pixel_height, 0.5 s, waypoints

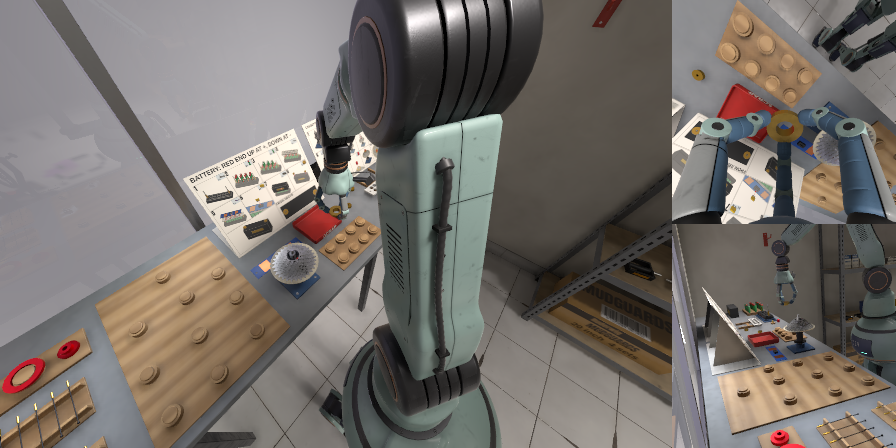R 2 486 494, 1 100 1, -58 1 -81, 36, tips 0 -25 146, 23 13 146, -23 14 146. Base. Camera 673, 0 74 67, 100 0 0

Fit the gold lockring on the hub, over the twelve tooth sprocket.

R303232187499460501486t500508497i490494496m511494496 B500500500
